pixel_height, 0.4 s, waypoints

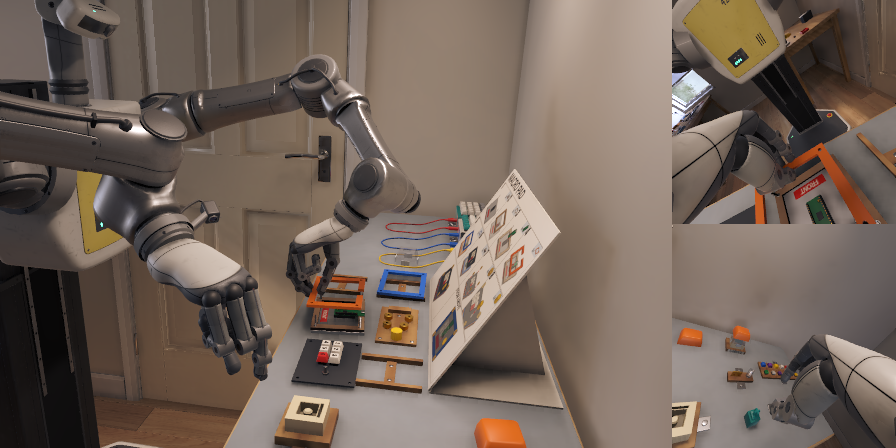R -89 317 509, 28 94 -18, 66 -32 -68, 19, tips 15 26 134, 16 76 136, 7 47 80, -11 44 71. L -31 415 927, 0 100 1, 100 0 -7, 6, tips 17 -38 134, 26 -60 136, 7 -61 135, -11 -46 60. Base. Camera 481, 1 30 95, 100 -2 0

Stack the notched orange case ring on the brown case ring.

R245362163499500500499t500499500i500500500m500500500r500500500 L313288060500499500494t501478492i497512495m499509495r500501501 B500500500
